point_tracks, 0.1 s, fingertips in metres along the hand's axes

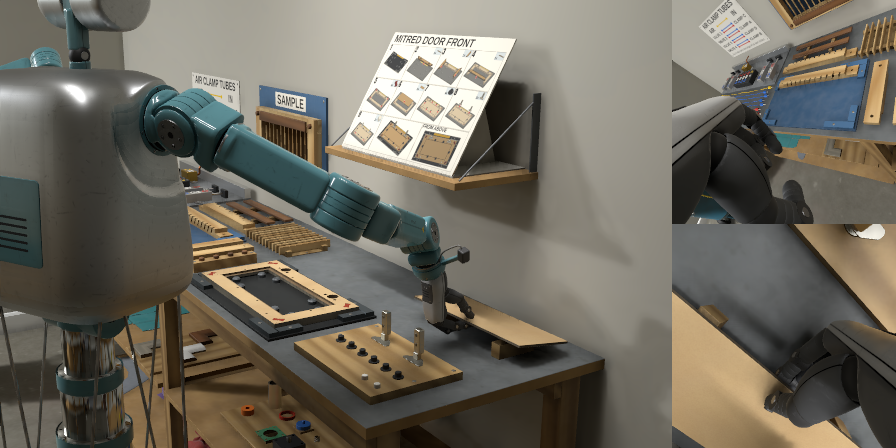R 265 191 1738, 74 37 56, -43 90 -3, 0, tips 15 39 124, 21 53 125, 4 54 125. L -615 -190 2077, 0 97 25, -17 25 -95, 21, tips 16 -22 106, 17 -72 108, 7 -44 74. Base. Camera 656, 0 -97 -25
0: (425.4, 298.6, 1.671)
1: (468.1, 313.2, 1.738)
2: (463.9, 322.2, 1.738)
3 thumb: (0.015, 0.039, 0.124)
4 index: (0.021, 0.053, 0.125)
5 middle: (0.004, 0.054, 0.125)
10: (76.4, 94.6, 2.047)
11: (76.3, 145.9, 2.058)
12: (84.0, 143.2, 2.097)
13 thumb: (0.016, -0.022, 0.106)
14 index: (0.017, -0.072, 0.108)
15 middle: (0.007, -0.044, 0.074)
base: (0.000, 0.000, 0.000)

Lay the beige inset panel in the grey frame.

0: (422.6, 296.5, 1.666)
1: (468.0, 304.4, 1.732)
2: (464.6, 313.7, 1.733)
3 thumb: (0.020, 0.075, 0.104)
4 index: (0.019, 0.030, 0.113)
5 middle: (0.004, 0.044, 0.119)
10: (76.3, 94.5, 2.046)
11: (76.2, 145.8, 2.057)
12: (83.9, 143.1, 2.096)
14 index: (0.016, -0.072, 0.108)
